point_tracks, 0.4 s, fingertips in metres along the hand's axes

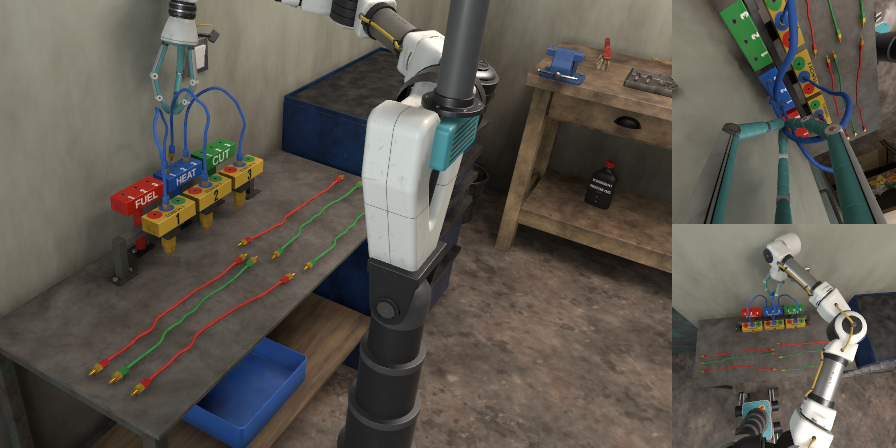R -374 -267 1514, -18 92 34, 8 36 -93, 4, tips 0 -6 201, 6 4 201, -10 4 201. Base. Camera 929, 8 -84 -53
0: (177.4, 54.2, 1.473)
1: (173.2, 106.0, 1.525)
2: (171.7, 108.0, 1.503)
3 thumb: (0.000, -0.006, 0.201)
4 index: (0.006, 0.004, 0.201)
5 middle: (-0.010, 0.004, 0.201)
base: (0.000, 0.000, 0.000)

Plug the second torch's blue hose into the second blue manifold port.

0: (177.3, 54.6, 1.472)
1: (178.8, 106.6, 1.533)
2: (170.5, 109.5, 1.486)
3 thumb: (0.000, 0.018, 0.191)
4 index: (-0.022, -0.012, 0.186)
5 middle: (0.020, -0.011, 0.186)
